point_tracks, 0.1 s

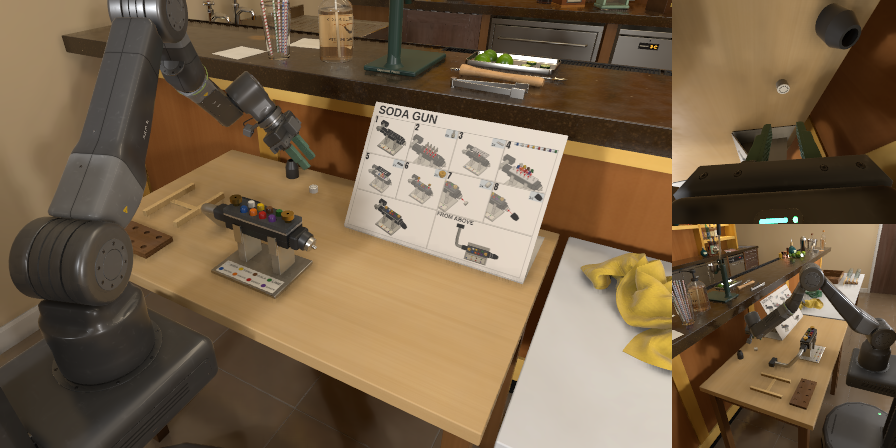R -74 -166 1256, 62 67 41, 26 -67 70, 34. Base. Camera 1416, -2 -84 -54
0: (275.1, 123.4, 1.207)
1: (302.9, 164.8, 1.237)
2: (309.3, 152.7, 1.275)
base: (0.000, 0.000, 0.000)

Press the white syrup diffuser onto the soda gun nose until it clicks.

0: (276.8, 131.1, 1.230)
1: (307.3, 169.3, 1.256)
2: (311.2, 158.3, 1.298)
